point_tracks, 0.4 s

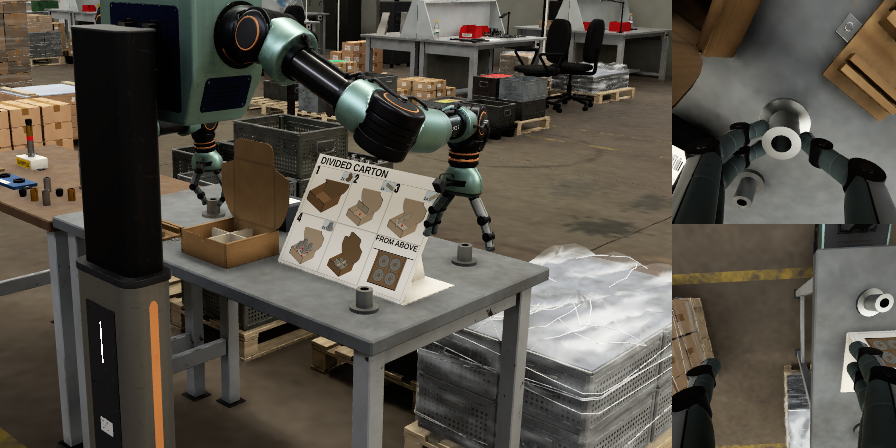R 251 24 1807, -2 96 27, -72 -20 67, 126, tips 0 -75 146, 12 74 147, -12 74 147. L -353 -69 2531, 8 93 37, -98 0 20, 29, tips 0 23 145, 12 -23 146, -12 -23 146. Base. Camera 1548, 1 -96 -28
0: (461.5, 177.5, 1.774)
1: (488.1, 242.8, 1.758)
2: (430.0, 227.6, 1.856)
3: (0.000, -0.075, 0.146)
4: (0.012, 0.074, 0.147)
5: (-0.012, 0.074, 0.147)
10: (205.9, 158.5, 2.487)
11: (203.2, 198.7, 2.536)
12: (219.4, 198.6, 2.526)
13: (0.000, 0.023, 0.145)
14: (0.012, -0.023, 0.146)
15: (-0.012, -0.023, 0.146)
base: (0.000, 0.000, 0.000)

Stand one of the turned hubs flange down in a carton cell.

0: (461.0, 177.2, 1.773)
1: (487.7, 242.6, 1.758)
2: (429.5, 227.4, 1.855)
10: (186.0, 139.5, 2.430)
11: (186.0, 181.2, 2.476)
12: (197.8, 180.7, 2.472)
13: (0.000, 0.006, 0.139)
14: (0.012, -0.009, 0.142)
15: (-0.012, -0.010, 0.142)
